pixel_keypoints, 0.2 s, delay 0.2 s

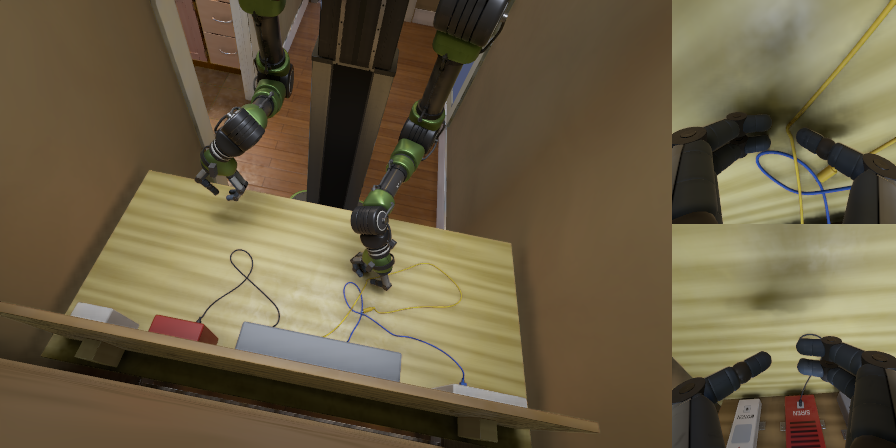R -312 -78 943, -13 68 72, 98 19 0, 24, tips 0 -21 130, 12 20 130, -12 20 131. L 93 163 1015, -19 56 80, 70 65 -29, 23, tips 0 21 129, 12 -20 130, -12 -20 130. Base. Camera 955, 10 -49 -87

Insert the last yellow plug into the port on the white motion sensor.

Rt500500500i500501500m500500500 L546552442537588450530574449t500500500i500500500m500500500 B500500500
